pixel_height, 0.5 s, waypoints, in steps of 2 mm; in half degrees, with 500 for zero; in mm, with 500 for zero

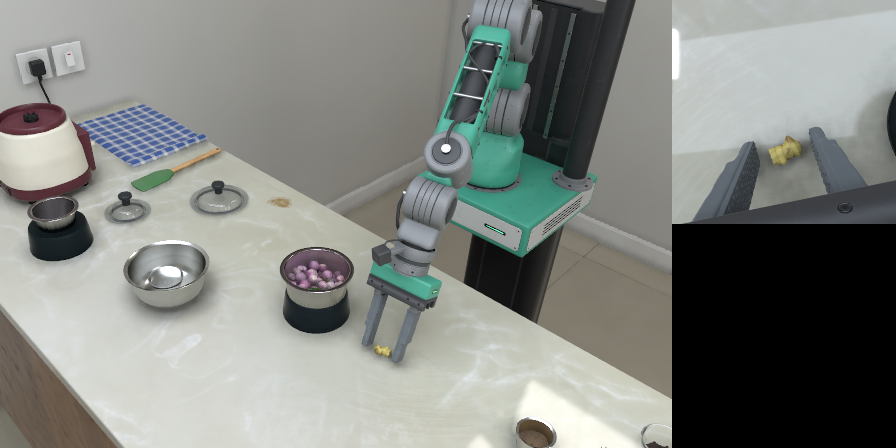R 103 778 788, -24 92 -31, -79 0 62, 50. Camera 1655, 2 56 83, 100 -3 0

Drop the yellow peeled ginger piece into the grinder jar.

R382345439500500500453
